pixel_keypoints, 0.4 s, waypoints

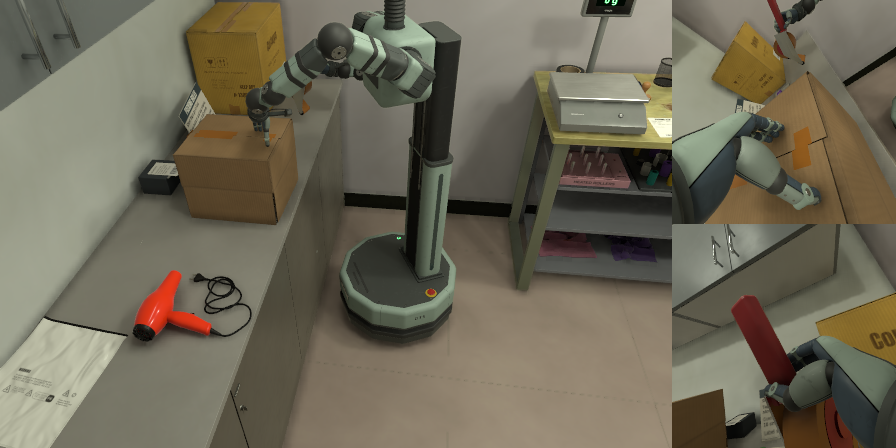R -120 -621 2053, -53 60 -61, -72 -69 -5, 16, tips 12 22 104, 17 52 105, 3 49 105, -11 46 102. L -228 -284 1645, 3 75 67, 24 64 -73, 81, tips 13 9 102, 18 -89 104, 3 -89 105, -11 -90 102. Base. Camera 1895, -4 -76 -64

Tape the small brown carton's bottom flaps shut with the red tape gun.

R466229462454252459450248459t503546471i499471485m502481489r501494497 L424321501431384502427359502t500497500i500500500m501502501r501501500 B500500500
